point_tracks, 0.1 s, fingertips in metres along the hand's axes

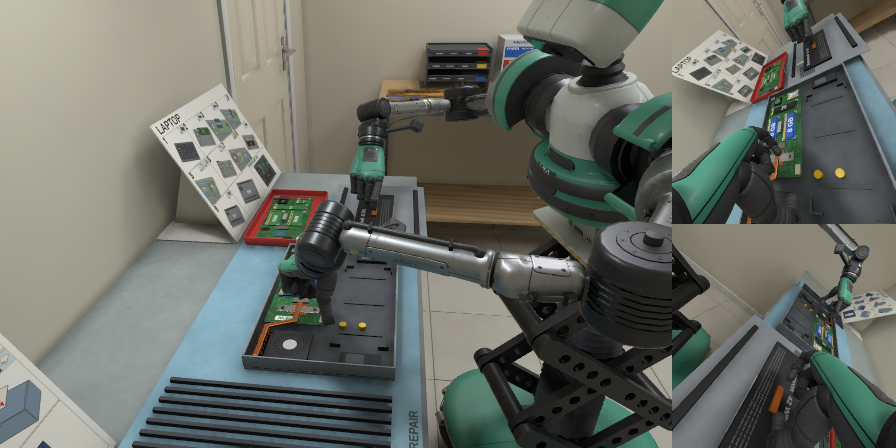R 90 -42 1108, 1 89 46, -14 46 -88, 29, tips 16 16 107, 16 77 108, 6 43 74, -10 40 66, -22 39 60. L -26 135 761, 3 88 47, 33 44 -84, 36, tips 15 -12 113, 15 -82 114, 6 -44 74, -10 -40 66, -21 -39 59. Base. Camera 1330, -2 -88 -47
0: (375.0, 155.8, 1.053)
1: (374.3, 200.5, 1.130)
2: (372.7, 209.5, 1.087)
3 thumb: (0.016, 0.016, 0.107)
4 index: (0.016, 0.077, 0.108)
5 middle: (0.006, 0.043, 0.074)
6 ring: (-0.010, 0.040, 0.066)
7 little: (-0.022, 0.039, 0.060)
10: (314.8, 242.6, 0.705)
11: (323.8, 317.9, 0.738)
12: (313.3, 297.3, 0.785)
13 thumb: (0.015, -0.012, 0.113)
14 index: (0.015, -0.082, 0.114)
15 middle: (0.006, -0.044, 0.074)
16 ring: (-0.010, -0.040, 0.066)
17 little: (-0.021, -0.039, 0.059)
base: (0.000, 0.000, 0.000)

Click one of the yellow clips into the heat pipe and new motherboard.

0: (375.0, 155.9, 1.053)
1: (374.2, 200.6, 1.130)
2: (372.7, 209.5, 1.087)
3 thumb: (0.016, 0.016, 0.106)
7 little: (-0.021, 0.039, 0.060)
10: (318.9, 243.3, 0.705)
11: (327.3, 317.5, 0.741)
12: (317.6, 298.9, 0.783)
13 thumb: (0.016, -0.017, 0.107)
14 index: (0.016, -0.078, 0.108)
15 middle: (0.007, -0.044, 0.074)
